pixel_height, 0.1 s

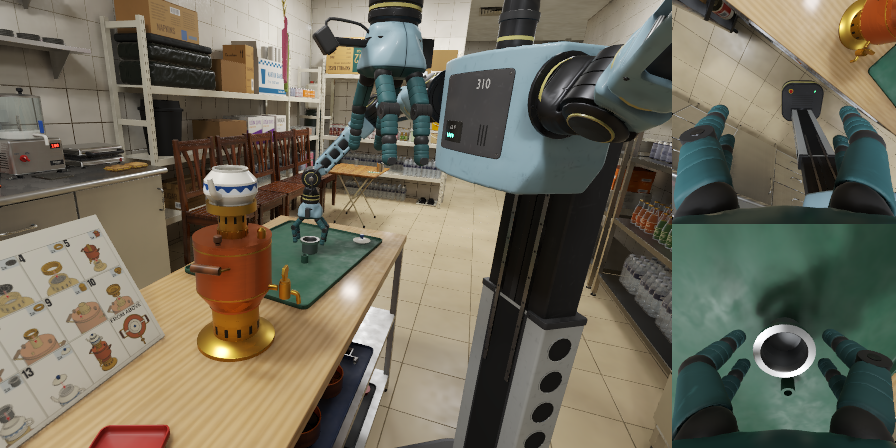R -71 455 1228, 0 100 0, 98 0 -17, 79, tips 19 -48 131, 19 48 131, -19 48 131, -19 -48 131. L 61 46 463, 0 100 0, -24 0 97, 112, tips 19 66 131, 19 -66 131, -19 -66 131, -19 66 131. Base. Camera 510, 1 31 95, 100 -5 0

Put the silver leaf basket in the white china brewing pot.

R309238055500500500502t500499500i500501500m500502499r500500499 B500500500
